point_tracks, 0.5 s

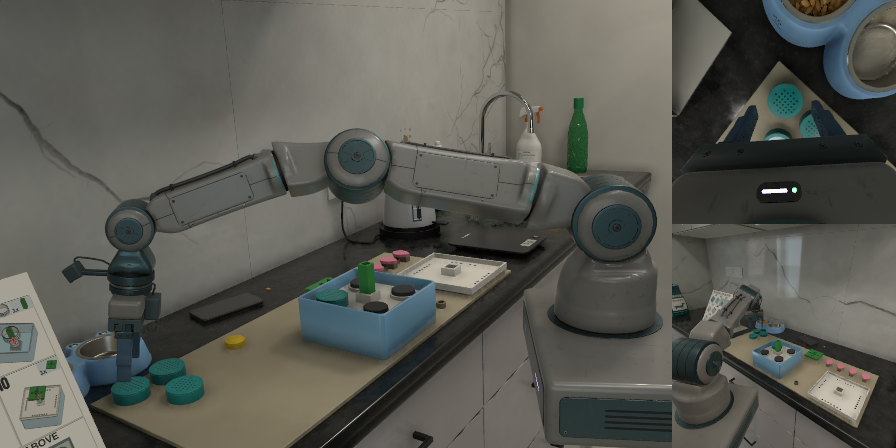R -330 219 1003, -10 97 21, -15 -23 96, 75. Base. Camera 506, -7 -97 -25
0: (129.8, 289.0, 0.977)
1: (122.6, 374.3, 0.957)
2: (132.4, 348.3, 1.048)
base: (0.000, 0.000, 0.000)

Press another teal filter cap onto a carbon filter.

0: (128.9, 296.1, 0.980)
1: (120.6, 381.2, 0.960)
2: (130.5, 354.5, 1.051)
base: (0.000, 0.000, -0.001)
